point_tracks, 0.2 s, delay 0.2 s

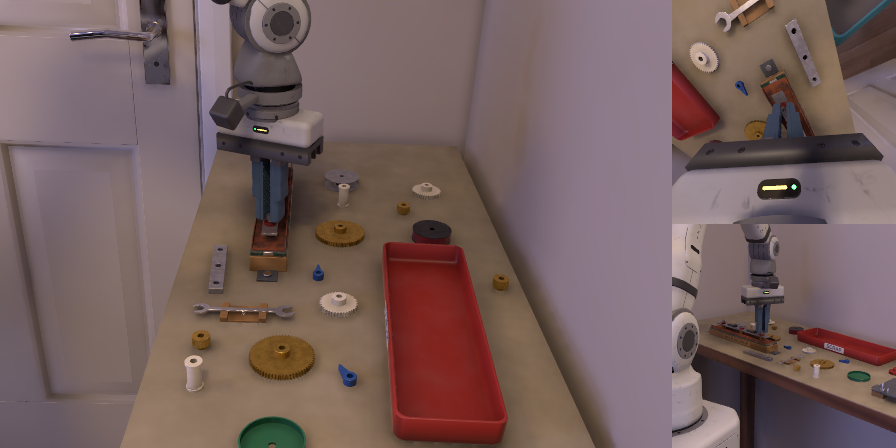R -77 -18 849, -4 88 47, -94 -19 28, 7. Base. Camera 444, 5 -88 -47
0: (269.1, 110.1, 0.793)
1: (279.8, 209.9, 0.845)
2: (258.8, 205.5, 0.853)
base: (0.000, 0.000, 0.000)

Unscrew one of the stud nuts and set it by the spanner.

0: (269.5, 110.0, 0.793)
1: (277.9, 207.1, 0.851)
2: (260.9, 207.8, 0.847)
